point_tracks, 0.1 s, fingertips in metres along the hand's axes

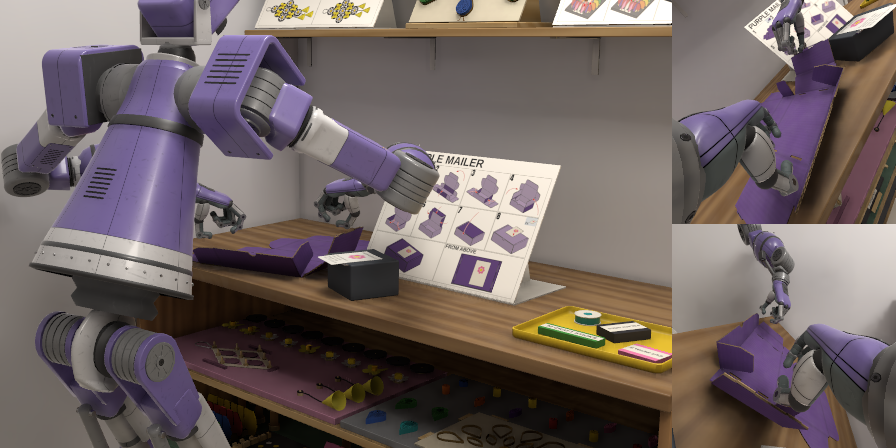R -7 2 2119, -22 87 45, -83 -41 38, 6, tips 17 32 107, 18 62 108, 6 44 74, -10 40 66. L -263 31 2189, 15 95 26, -95 21 -24, 25, tips 16 -19 106, 16 -75 107, 7 -43 74, -10 -41 66. Base. Camera 524, 0 -98 -19
0: (343.9, 176.2, 2.065)
1: (336.6, 226.2, 2.114)
2: (326.8, 221.4, 2.124)
3 thumb: (0.017, 0.032, 0.107)
4 index: (0.018, 0.062, 0.108)
5 middle: (0.006, 0.044, 0.074)
6 ring: (-0.010, 0.040, 0.066)
10: (211.7, 186.5, 2.158)
11: (211.5, 238.6, 2.184)
12: (230.7, 234.4, 2.195)
13 thumb: (0.016, -0.019, 0.106)
14 index: (0.016, -0.075, 0.107)
15 middle: (0.007, -0.043, 0.074)
16 ring: (-0.010, -0.041, 0.066)
base: (0.000, 0.000, 0.000)

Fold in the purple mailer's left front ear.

0: (323.8, 181.5, 2.094)
1: (321.6, 232.4, 2.137)
2: (312.3, 228.7, 2.149)
5 middle: (0.006, 0.044, 0.075)
10: (193.4, 198.1, 2.151)
11: (198.4, 250.3, 2.177)
12: (217.5, 244.2, 2.187)
